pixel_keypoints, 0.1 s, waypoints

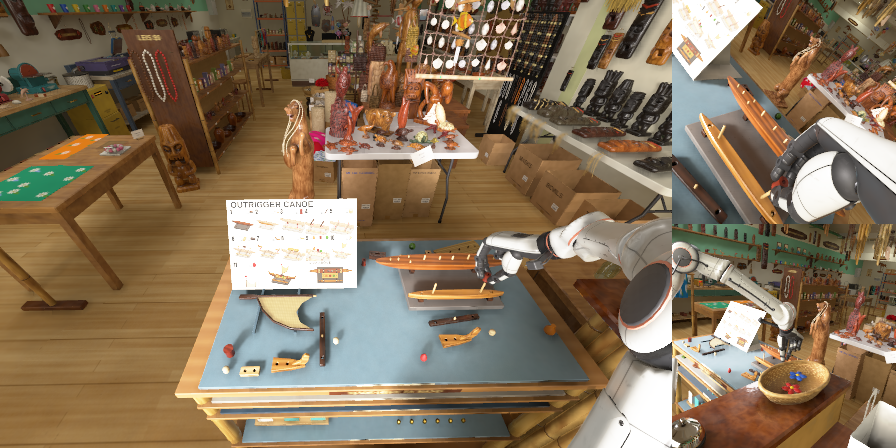R 452 153 800, 0 78 63, -36 -58 73, 5, tips 22 56 176, 34 82 178, 9 82 177, -15 60 80, -31 59 72. Base. Camera 758, 0 -78 -62

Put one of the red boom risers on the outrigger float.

R668535496653580504649574496t501516494i498492497m500493497r500500500l501500500 B500500500
